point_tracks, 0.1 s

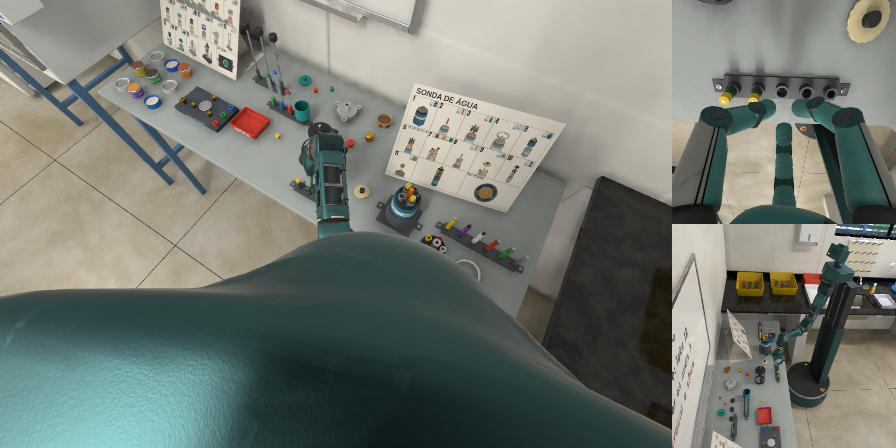R -51 -134 888, 1 40 92, 49 80 -35, 20, tips 0 -19 152, 16 9 153, -16 9 152. Base. Head 15 67. Camera 1688, 0 -40 -92
0: (315.8, 155.4, 0.778)
1: (315.4, 174.6, 0.895)
2: (321.6, 184.3, 0.881)
3: (0.000, -0.019, 0.152)
4: (0.016, 0.009, 0.153)
5: (-0.016, 0.009, 0.152)
base: (0.000, 0.000, 0.000)
head: (0.254, 1.163)

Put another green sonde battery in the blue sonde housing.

0: (304.7, 155.0, 0.796)
1: (305.7, 173.5, 0.913)
2: (311.1, 183.2, 0.899)
3: (0.000, -0.018, 0.153)
4: (0.016, 0.009, 0.152)
